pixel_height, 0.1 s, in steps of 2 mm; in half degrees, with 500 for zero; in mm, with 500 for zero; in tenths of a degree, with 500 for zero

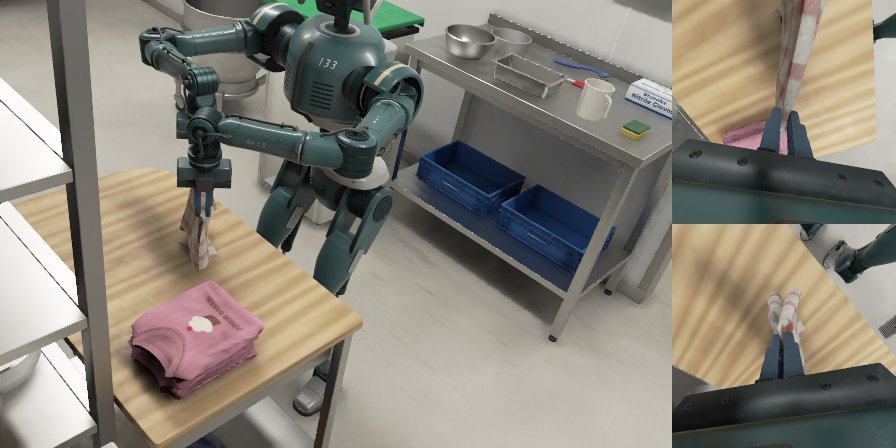R -205 880 1420, 0 100 -1, 99 0 17, 3. L -167 881 1225, 0 100 1, 98 0 17, 10. Base. Camera 1892, 8 58 81, 99 -14 0

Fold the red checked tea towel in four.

R194163506500486501498 L209211506500486500496
